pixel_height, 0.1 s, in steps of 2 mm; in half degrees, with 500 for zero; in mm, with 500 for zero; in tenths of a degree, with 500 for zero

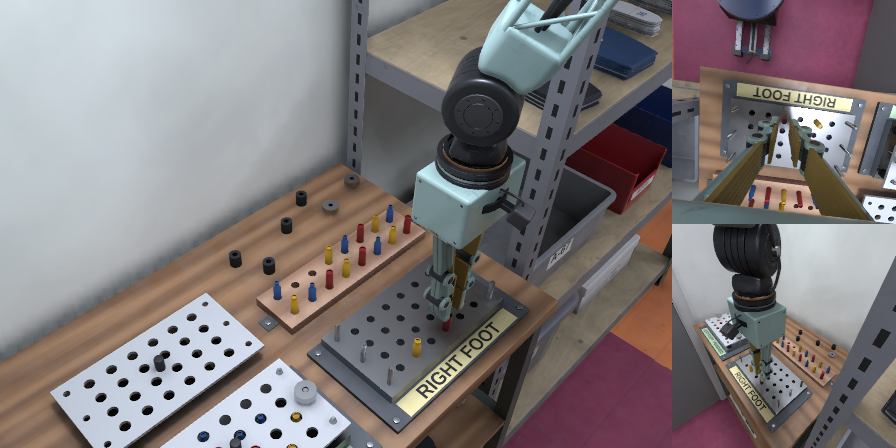R 170 751 664, 0 100 0, -71 0 -70, 19. Base. Camera 1688, 1 68 74, 100 -1 0

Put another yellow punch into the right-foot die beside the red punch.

R424279474500500500500 B500500500
